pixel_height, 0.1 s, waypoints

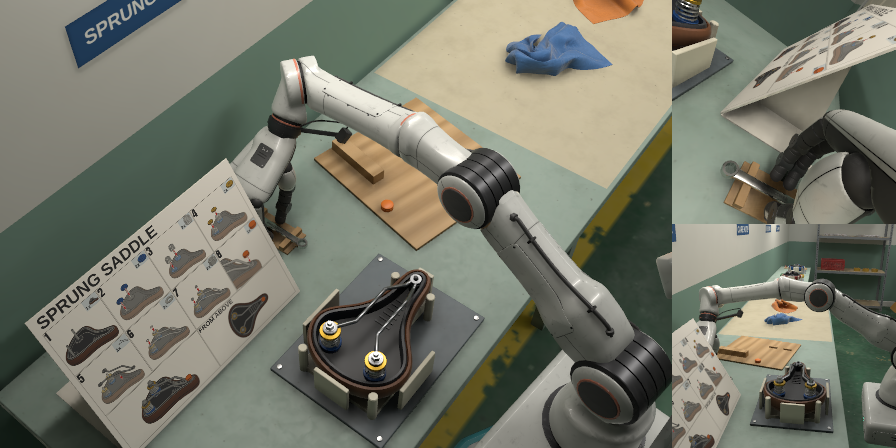R -133 1227 1007, 2 100 -2, -65 0 -76, 25, tips 21 43 177, 34 89 178, 9 90 178, -14 57 93, -31 57 83. Base. Camera 1256, 0 77 63, 100 1 0

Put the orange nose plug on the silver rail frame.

R271212059t500499500i501501500m500500500r500500500l501499500 B500500500
